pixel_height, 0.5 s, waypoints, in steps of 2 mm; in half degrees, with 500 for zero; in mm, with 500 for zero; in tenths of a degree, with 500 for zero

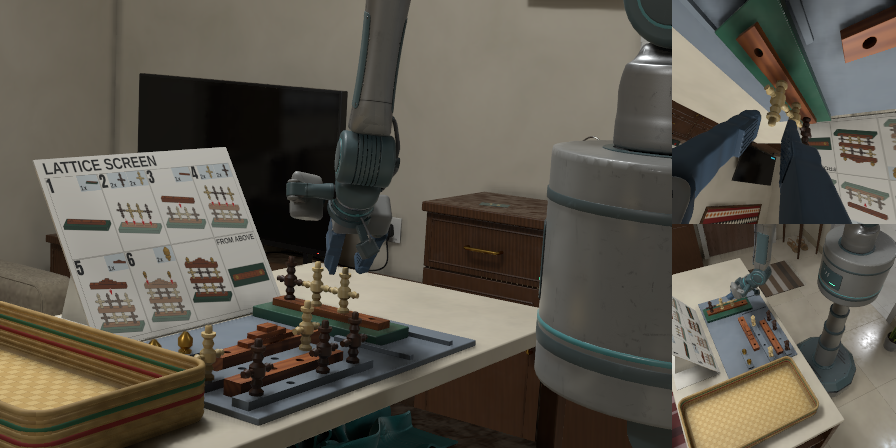R 18 347 1706, -13 73 67, -99 -2 -16, 30. Base. Camera 1329, 1 17 99, 100 -5 0

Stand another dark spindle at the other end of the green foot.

R328259499500458500500 B500500500
